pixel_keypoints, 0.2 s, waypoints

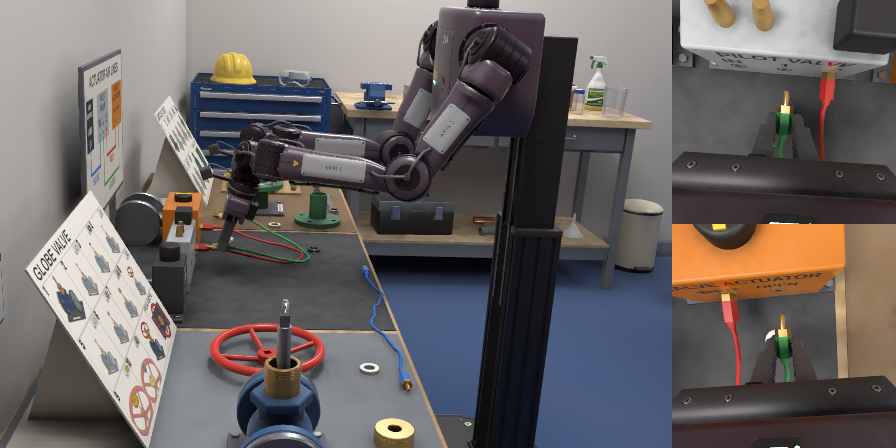R -274 -27 2064, -36 90 23, -9 -28 95, 17. L -251 45 1796, -36 90 24, -8 -29 95, 17. Base. Camera 627, 5 -96 -28

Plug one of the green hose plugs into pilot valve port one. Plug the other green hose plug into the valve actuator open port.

R405425501390492505389488497 L402467501384538497384542506 B500500500
